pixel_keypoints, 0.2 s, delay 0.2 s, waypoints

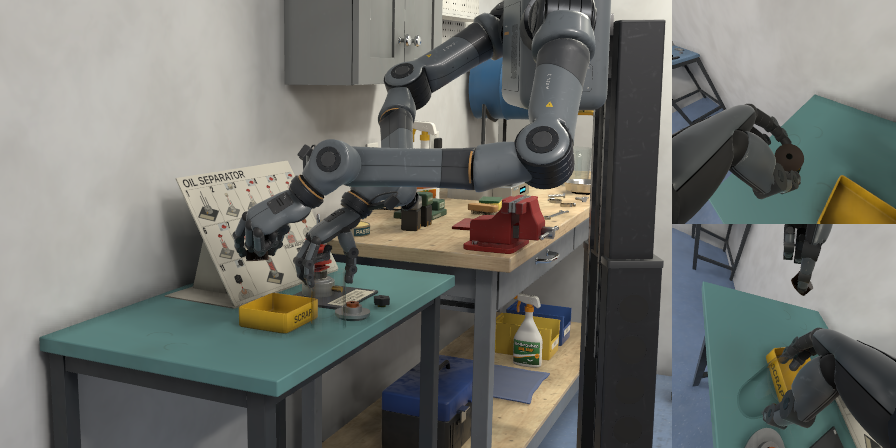R -13 103 1736, 0 99 17, -95 5 -30, 63, tips 17 8 124, 27 87 125, 6 87 124, -13 40 66. L -139 48 1613, -21 77 60, 86 -15 48, 21, tips 17 -21 123, 26 -72 125, 6 -45 63, -14 -43 56. Base. Camera 502, 0 -98 -17

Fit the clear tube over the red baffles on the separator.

R492487501508577499476580502t501513500i500494500m500493499r500500497 L433460500428537498416540502t501488498i499512497m500500500r500501501 B500500500
